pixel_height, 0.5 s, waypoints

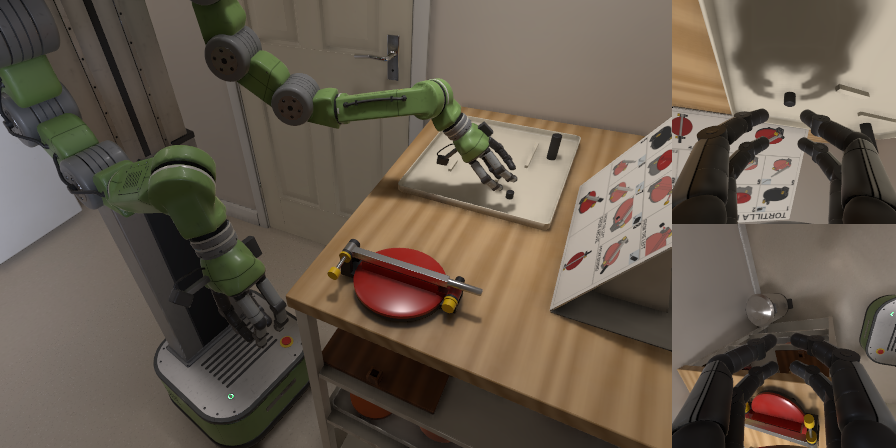R -152 547 418, 27 94 -22, -73 34 59, 14, tips 18 -15 147, 18 15 146, -18 14 147, -18 -15 147. L 344 602 861, 68 70 -20, 24 4 97, 34, tips 19 25 147, 18 -25 147, -18 -25 147, -18 25 147. Base. Camera 671, -5 64 77, 100 7 0

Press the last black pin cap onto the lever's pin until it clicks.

R262328124500500500499t500500500i500500500m500500500r500500500 L506174067503501494501t500500500i500500500m500500500r500500500 B500499500
